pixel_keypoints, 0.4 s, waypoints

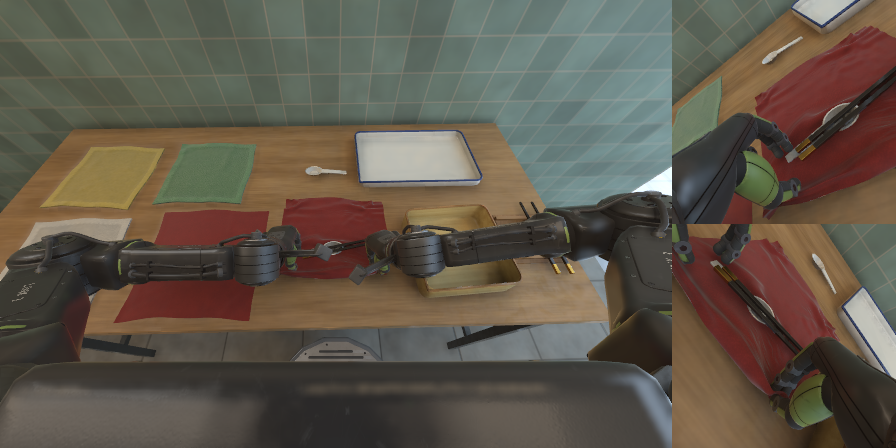R 102 102 603, 10 63 77, -35 -70 62, 0, tips 16 32 123, 23 45 124, 7 45 124, -10 43 56, -22 42 51. L -102 81 603, 7 56 82, 7 82 -57, 34, tips 15 -23 124, 24 -71 125, 6 -71 125, -10 -40 66, -22 -39 60. Base. Head 0 57. Camera 585, 0 -54 -84

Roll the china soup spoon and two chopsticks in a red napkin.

R542517500t501513496i497494497m499495497r500500500l500500500 L447506505459561502458529508t500501500i500499500m500499500r500500500l501500500 B500500500
